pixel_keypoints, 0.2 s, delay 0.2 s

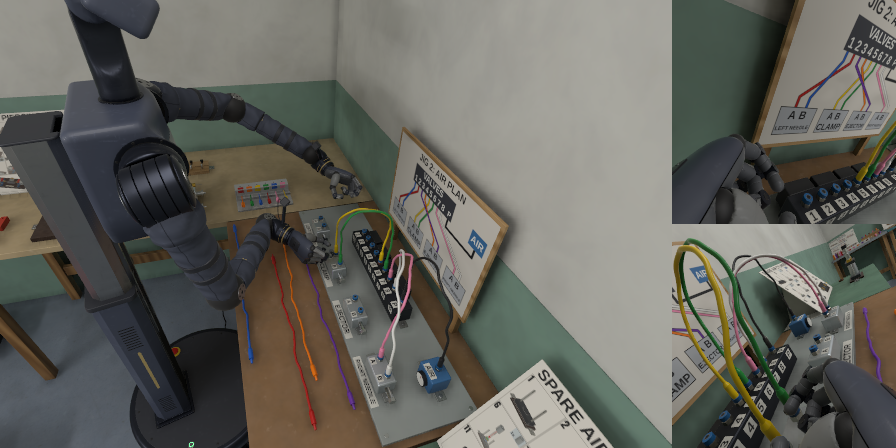R -10 78 1106, 90 17 39, 25 54 -80, 11, tips 18 29 106, 18 66 108, 7 44 73, -10 41 62, -22 40 57. L 38 -84 1212, 11 95 -31, -99 10 -3, 10, tips 17 -29 106, 17 -65 108, 6 -43 74, -10 -41 66, -21 -39 60. Base. Camera 843, 4 -78 -63

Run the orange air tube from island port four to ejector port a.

R446539448480544468484553459t500500500i500499500m500500501r500500502l500499502 L494414473492467494503465495t500500500i500500500m500500500r500500500l500500500 B500500500
